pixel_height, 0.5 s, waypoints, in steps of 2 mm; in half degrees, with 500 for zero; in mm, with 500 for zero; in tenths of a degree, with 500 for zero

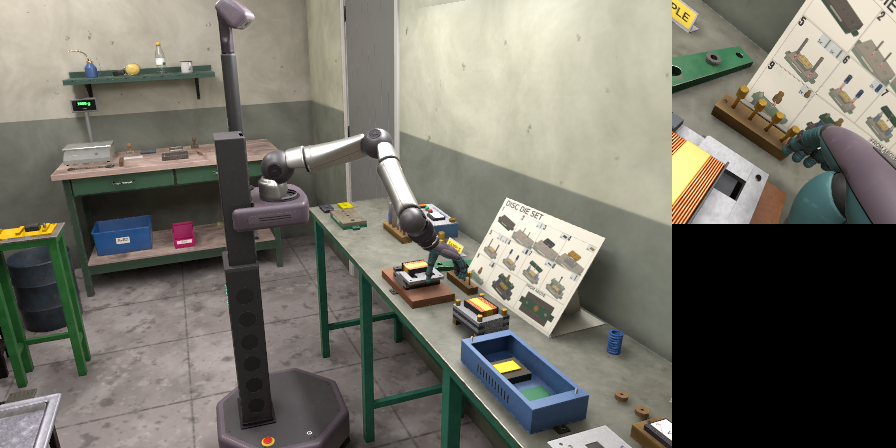R 307 700 1481, 1 100 3, 96 -2 29, 88, tips 15 -5 125, 21 99 125, 4 99 125, -12 99 122, -28 99 105. Base. Camera 1625, -1 33 94, 100 4 0

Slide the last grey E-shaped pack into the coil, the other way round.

R439273460500500500501t500501500i500500500m500501500r500500500l500499500
